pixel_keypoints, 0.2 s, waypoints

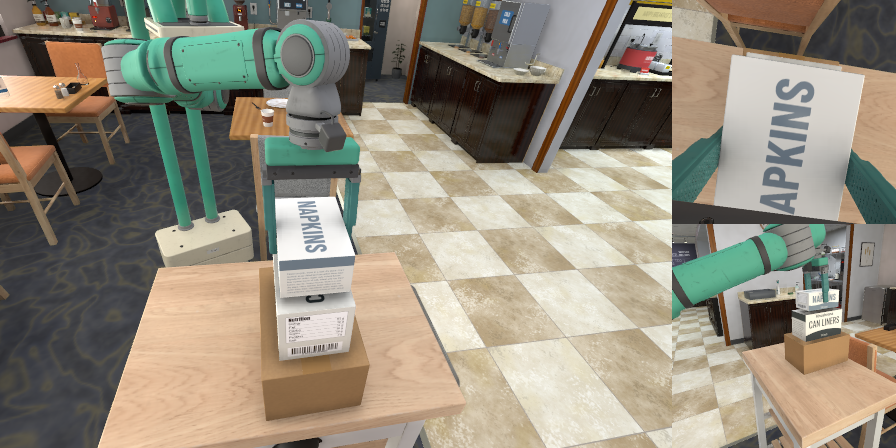R -42 29 556, -5 87 49, -98 5 -19, 108. Camera 1546, 7 -81 -59

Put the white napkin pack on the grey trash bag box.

R475430512510528510436535512
